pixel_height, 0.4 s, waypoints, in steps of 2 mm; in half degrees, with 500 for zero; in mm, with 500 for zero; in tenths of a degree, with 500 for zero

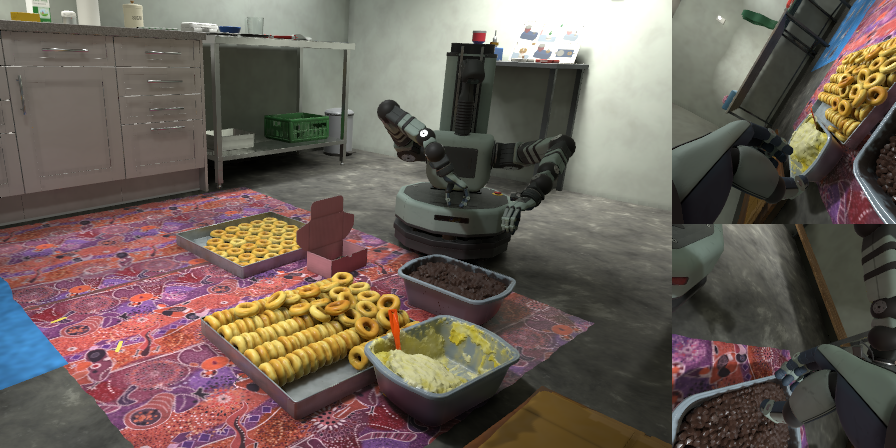R 449 502 1800, -6 99 -9, 99 4 -16, 29, tips 13 19 104, 18 60 105, 3 61 105, -10 61 102. L 559 505 1532, -24 91 -33, 71 40 58, 29, tips 13 -18 104, 18 -60 106, 3 -60 105, -10 -61 102. Base. Camera 834, 1 31 95, 100 -4 0

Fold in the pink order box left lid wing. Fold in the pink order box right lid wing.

R454203166500500500501t500499500i500501500m500501500r500500500 L508229165500500500501t500500500i500499500m500500500r500500500 B498493408
